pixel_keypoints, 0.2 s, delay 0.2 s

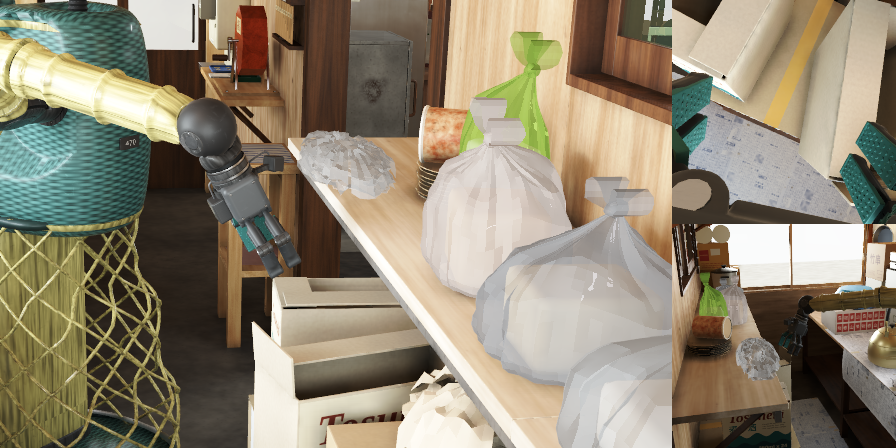R -95 49 1675, 39 81 43, 35 30 -89, 112. Camera 1580, 4 -96 -28

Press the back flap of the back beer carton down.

R409456453416546453448588451
